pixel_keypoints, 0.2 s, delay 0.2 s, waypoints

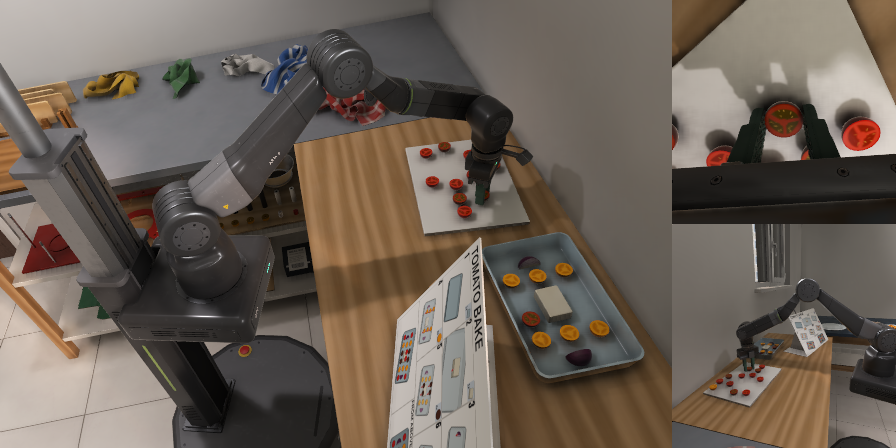R 362 -73 1291, 12 69 71, -47 67 -58, 34. Base. Camera 938, -13 -70 -71

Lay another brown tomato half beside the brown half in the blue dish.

R648397500647445498641463502 B501499500
